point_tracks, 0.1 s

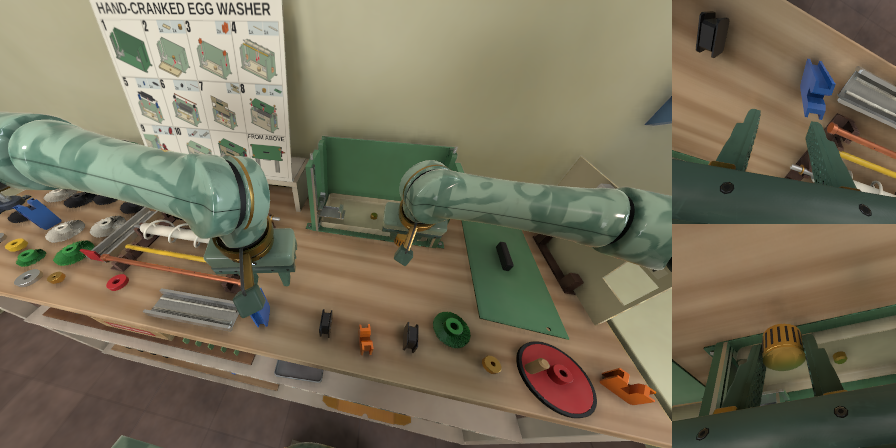R 158 28 523, 9 36 93, -98 -14 14, 36. L -116 96 391, -2 60 80, -100 2 -4, 46. Base. Head 11 45. Camera 454, 0 -71 -71
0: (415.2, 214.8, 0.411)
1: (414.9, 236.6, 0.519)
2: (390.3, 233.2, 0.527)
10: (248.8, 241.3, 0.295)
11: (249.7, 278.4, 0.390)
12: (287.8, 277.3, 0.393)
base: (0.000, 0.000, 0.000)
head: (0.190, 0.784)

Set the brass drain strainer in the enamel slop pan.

0: (395.8, 198.2, 0.437)
1: (397.1, 221.6, 0.546)
2: (377.9, 219.1, 0.552)
10: (281.0, 257.3, 0.282)
11: (274.3, 291.8, 0.377)
12: (313.5, 290.5, 0.379)
